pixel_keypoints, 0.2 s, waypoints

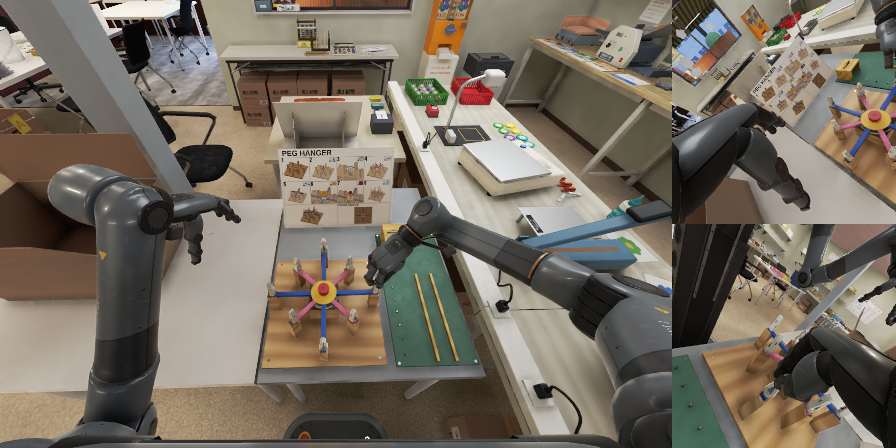R 115 155 671, -19 75 64, -83 22 -51, 0, tips 17 38 123, 24 49 124, 6 59 126, -14 43 56. L -254 25 529, -1 67 74, -33 70 -63, 96, tips 17 13 122, 29 -106 123, 6 -107 125, -18 -107 121. Base. Head 0 49. Camera 756, 0 -66 -75

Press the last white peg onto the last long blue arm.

R557540500546582503538588497t500499500i500502500m500502500r500500500 L355452500 B500500500
